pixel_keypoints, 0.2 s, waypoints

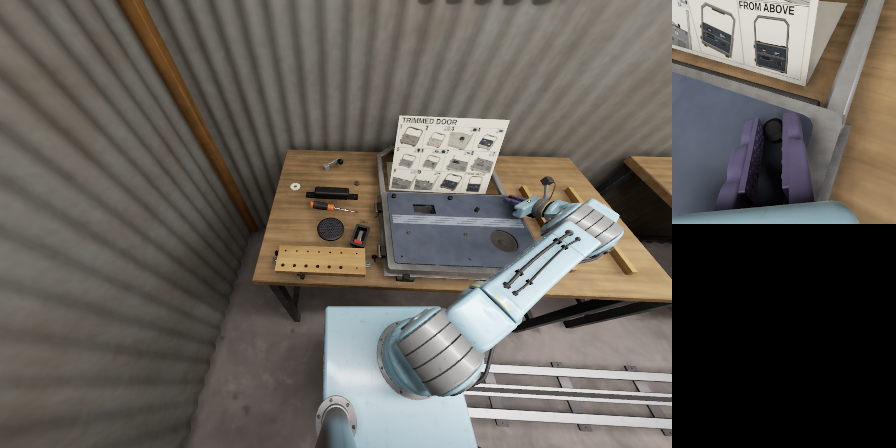R 679 -99 866, -42 -41 81, 89 -38 26, 16. Base. Head 0 55. Camera 741, 0 -57 -82

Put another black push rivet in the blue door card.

R709477502671463505674460500 B500500500
